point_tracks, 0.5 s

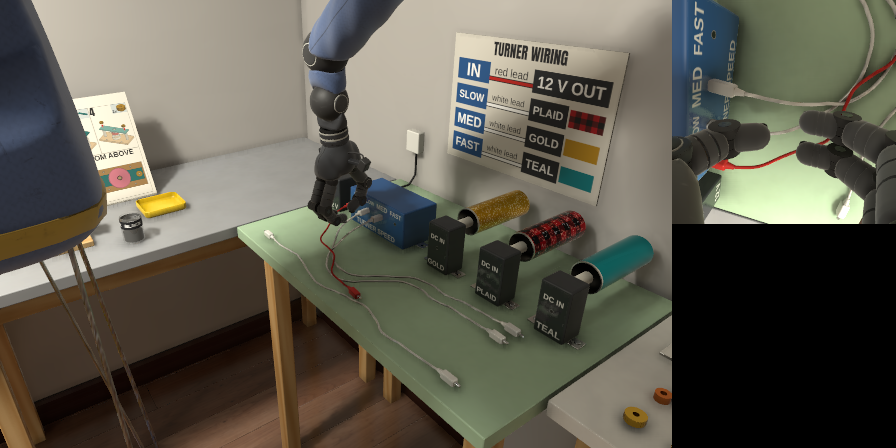R 21 -20 1175, 13 84 52, -71 45 -54, 23, tips 0 -24 158, 15 22 160, -15 22 160. Base. Camera 586, -2 -89 -45
0: (337.6, 165.4, 1.112)
1: (351.2, 209.7, 1.187)
2: (337.6, 218.2, 1.164)
3: (0.000, -0.024, 0.158)
4: (0.015, 0.022, 0.160)
5: (-0.015, 0.022, 0.160)
base: (0.000, 0.000, 0.000)

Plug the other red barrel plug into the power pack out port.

0: (345.8, 175.2, 1.067)
1: (346.5, 219.5, 1.150)
2: (346.9, 230.5, 1.114)
3: (0.000, -0.023, 0.158)
